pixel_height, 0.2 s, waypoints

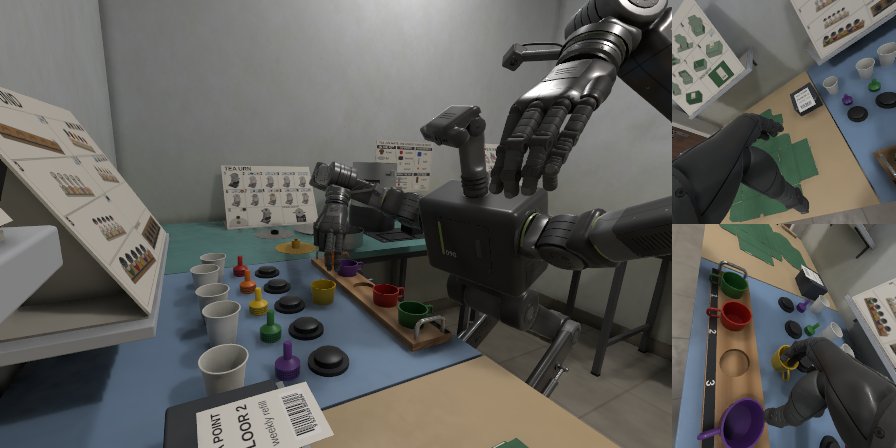R 10 252 741, 0 100 1, -19 1 -98, 73, tips 15 2 125, 24 91 125, 7 91 126, -10 40 66, -22 39 59. L 227 24 371, -1 100 0, 82 0 57, 96, tips 15 12 123, 21 -106 124, 4 -106 125, -13 -107 122, -28 -104 102. Base. Camera 327, 1 21 98, 100 -3 0

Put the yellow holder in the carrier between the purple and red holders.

R329264074500426499501t500500500i500500500m500500500l501500500 L528182303500500499500 B500500500
